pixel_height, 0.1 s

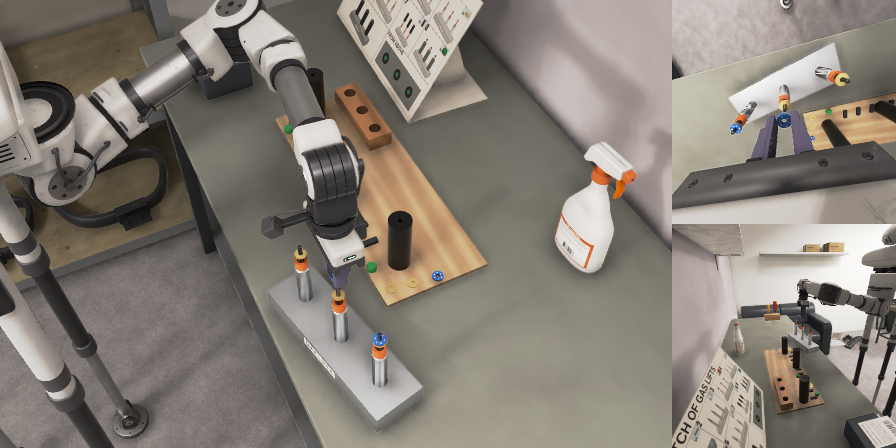R -42 978 693, 0 100 0, -40 -1 92, 20. Base. Camera 1209, -3 78 63, 100 4 0

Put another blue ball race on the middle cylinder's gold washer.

R335273227500500500494 B500500500
